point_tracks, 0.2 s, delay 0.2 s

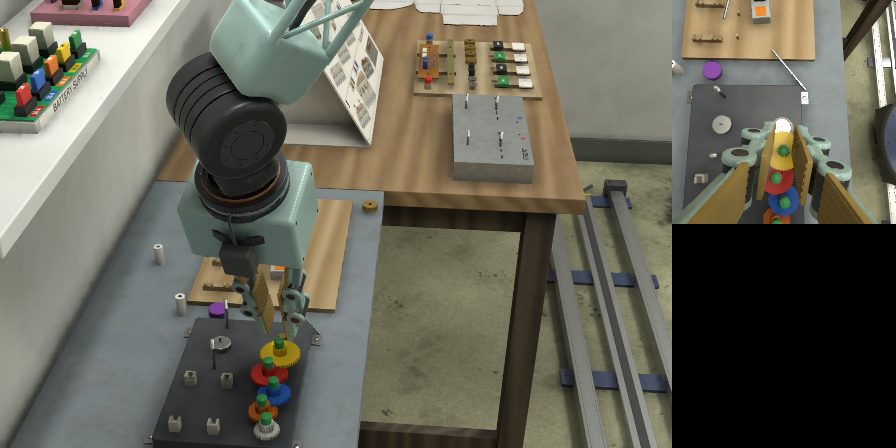R -69 107 1078, 9 60 79, 97 12 -20, 20. Base. Camera 759, 0 -85 -53
0: (261.7, 255.1, 0.983)
1: (260.6, 311.1, 1.082)
2: (293.3, 316.0, 1.074)
base: (0.000, 0.000, 0.000)

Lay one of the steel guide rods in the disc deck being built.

0: (262.4, 207.0, 1.062)
1: (257.9, 278.5, 1.144)
2: (284.1, 282.4, 1.137)
